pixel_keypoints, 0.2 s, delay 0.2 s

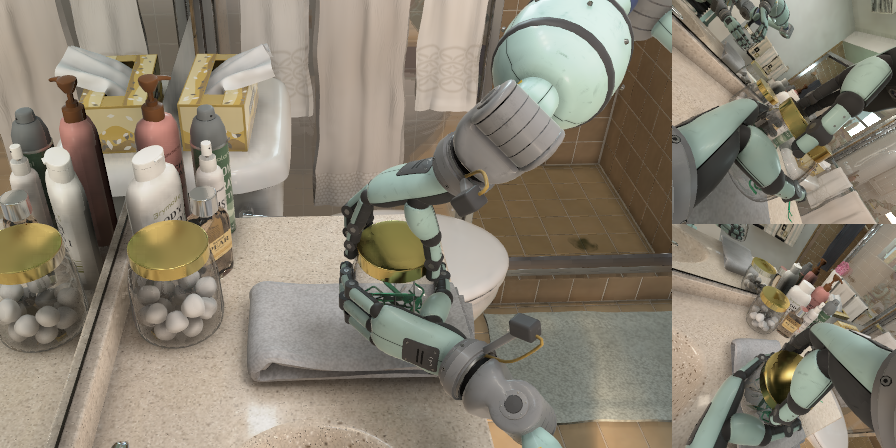R 62 38 799, -2 79 61, -82 -36 44, 79, tips 6 1 125, 26 94 127, 8 97 126, -13 95 122. L 71 55 847, -3 -60 80, 100 -1 2, 89, tips 15 2 124, 21 -106 121, 3 -99 126, -13 -105 121. Camera 688, 1 -80 -60

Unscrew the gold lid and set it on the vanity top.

R566409505596543537520550472t504515501i496497500m499488499r501496500 L568685497598570497518572498t497467498i500515504m502523499r502513503
